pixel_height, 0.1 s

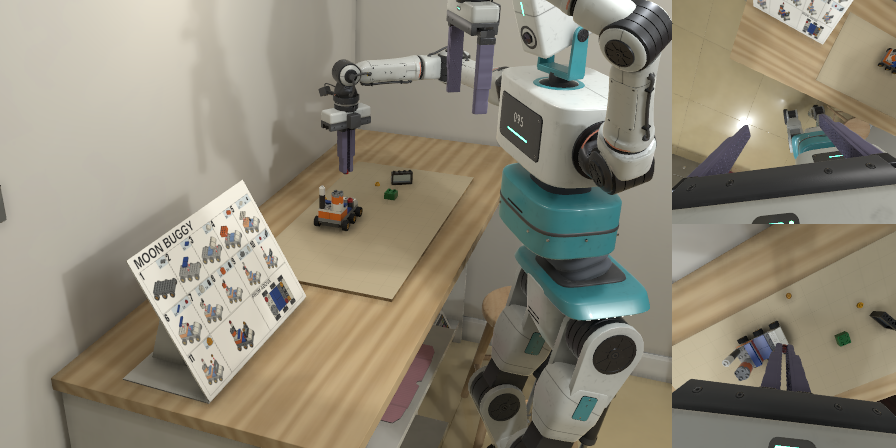R 28 780 2050, 1 100 0, 83 -1 56, 8. L 230 393 1387, 0 100 0, -19 0 98, 128. Base. Camera 923, 0 42 91, 100 0 0

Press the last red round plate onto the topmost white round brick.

R332169155499496500497 L465095530500500500500
